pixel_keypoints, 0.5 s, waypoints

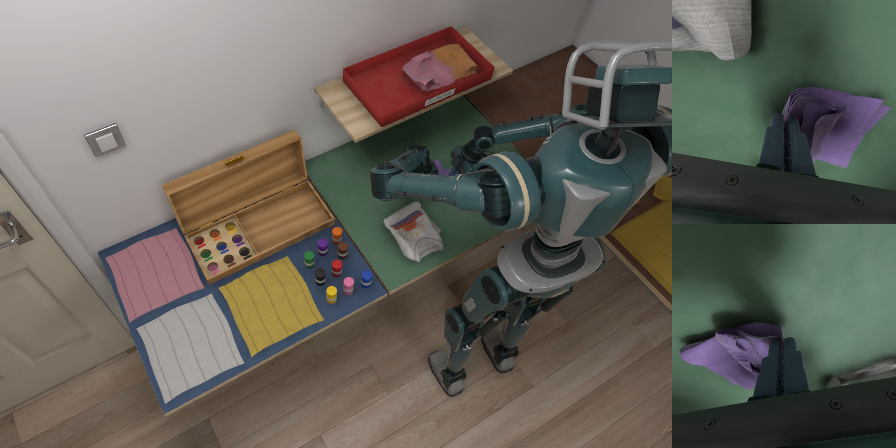R 399 -151 1925, -36 60 72, 32 80 -51, 3. L 321 -129 1908, 32 42 85, -32 -80 51, 4. Base. Camera 1570, 2 -54 -84

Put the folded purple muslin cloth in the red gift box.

R662345406638381412644393409 L615369401616393409622405406 B500500500
